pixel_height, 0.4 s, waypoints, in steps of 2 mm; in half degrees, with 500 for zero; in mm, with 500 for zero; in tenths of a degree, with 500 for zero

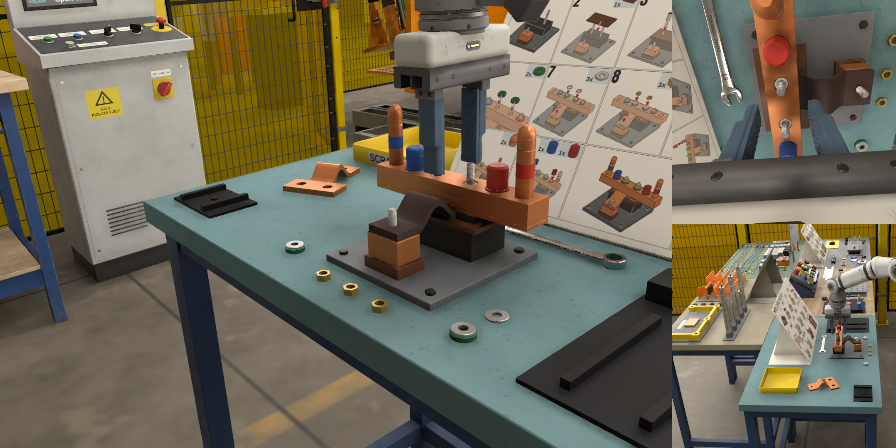R 106 167 595, 0 100 0, -79 0 -61, 44. Base. Camera 1120, -2 36 93, 100 6 0

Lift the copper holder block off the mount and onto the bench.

R452177465500500500495 B500500500
